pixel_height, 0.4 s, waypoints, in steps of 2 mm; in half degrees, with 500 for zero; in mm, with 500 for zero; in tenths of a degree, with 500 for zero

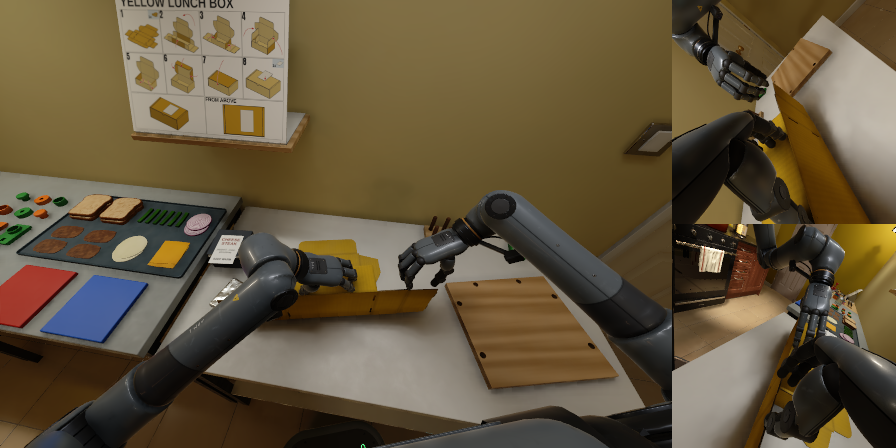R 202 507 302, -9 98 -18, -100 -10 -3, 46, tips 17 16 123, 26 78 125, 6 77 125, -15 78 121. L -20 534 302, 0 97 26, -99 4 -16, 96, tips 17 15 121, 29 -104 124, 6 -106 125, -18 -107 121. Base. Camera 1503, 0 72 69, 100 0 0

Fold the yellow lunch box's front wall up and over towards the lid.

R423312473510500501501t500500501i500501499m500500500r500500500 L326288480499500502492t502492502i499512502m500498499r500500500 B500500500
